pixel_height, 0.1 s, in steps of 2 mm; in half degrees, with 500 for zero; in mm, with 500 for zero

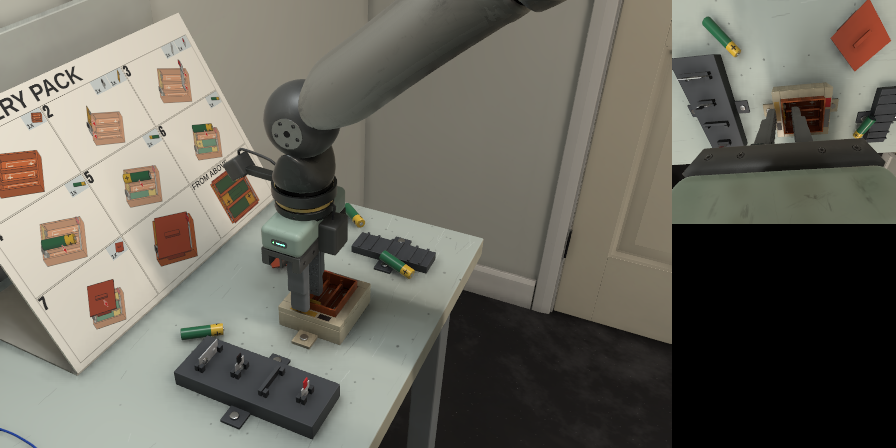R -35 536 639, 0 100 0, 44 0 90, 22. Camera 1387, 0 57 82, 100 0 0

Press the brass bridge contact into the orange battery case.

R304290429
